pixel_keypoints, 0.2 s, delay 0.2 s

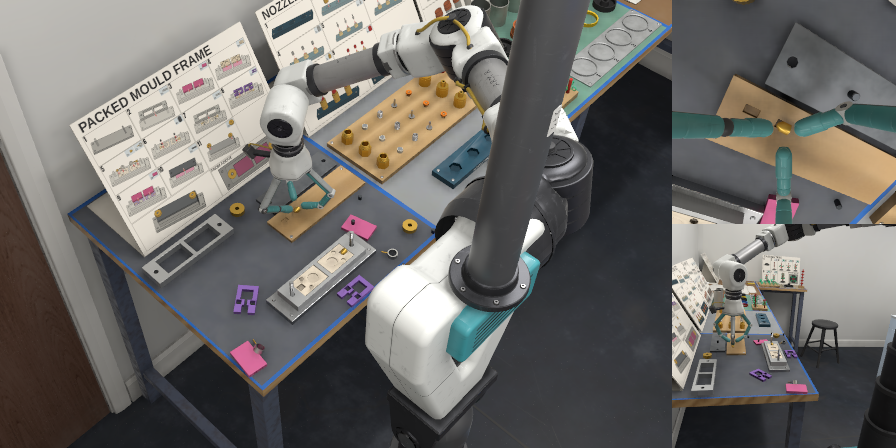R -81 -25 1796, 4 59 80, 70 -59 40, 22, tips 0 -17 168, 15 8 167, -15 8 168. Base. Camera 2182, 1 -63 -78

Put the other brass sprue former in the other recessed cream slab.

R455433508455495508466481507t500501500i500500500m500500500 B500500500
